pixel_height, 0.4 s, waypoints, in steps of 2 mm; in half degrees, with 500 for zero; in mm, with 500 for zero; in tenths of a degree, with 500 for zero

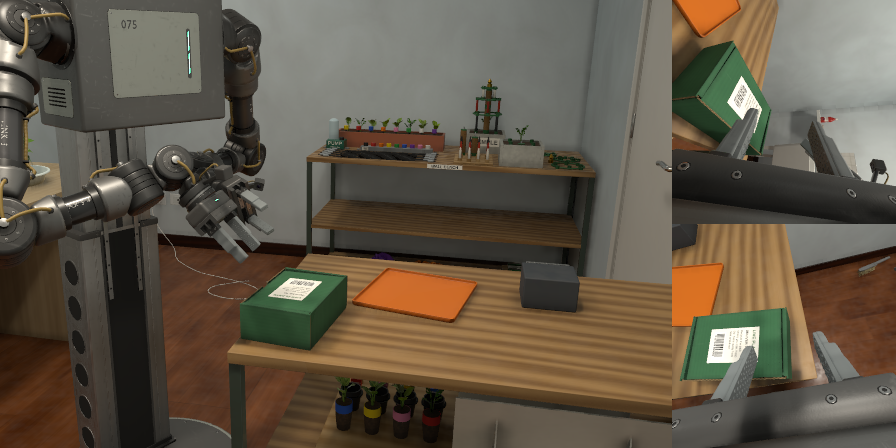R -165 392 1183, 68 72 -13, -18 0 -98, 66. L -154 392 1407, 68 22 -70, -15 -89 -43, 60. Base. Camera 1350, 0 28 96, 100 -2 0

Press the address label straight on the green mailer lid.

done
